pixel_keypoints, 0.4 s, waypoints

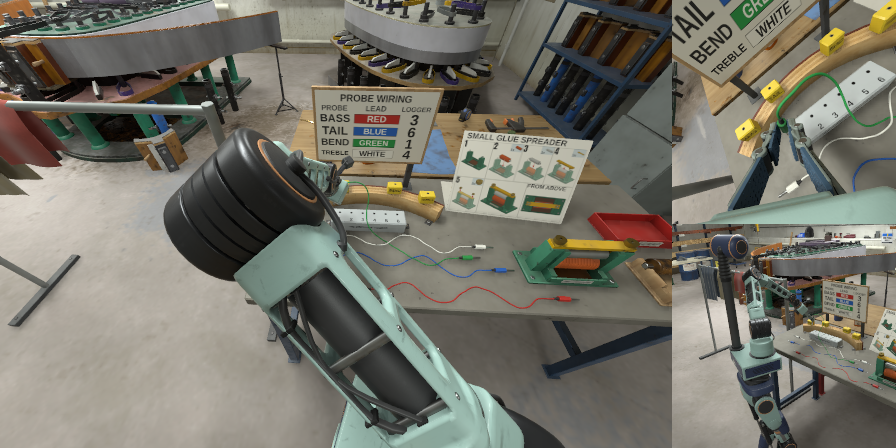R -2 -97 817, 12 2 99, 89 44 -12, 15. Base. Camera 710, 0 -67 -74

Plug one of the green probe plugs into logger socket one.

R494456560501460548506462547 B500500500
